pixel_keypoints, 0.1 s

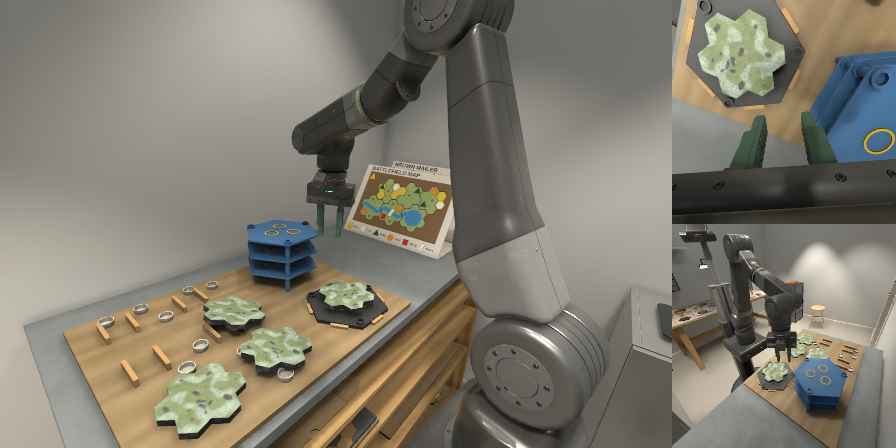R -16 18 796, -5 94 32, -98 -11 17, 33. Base. Camera 458, 5 -95 -32

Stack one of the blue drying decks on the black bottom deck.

R476430520484501519464497519 B500500500
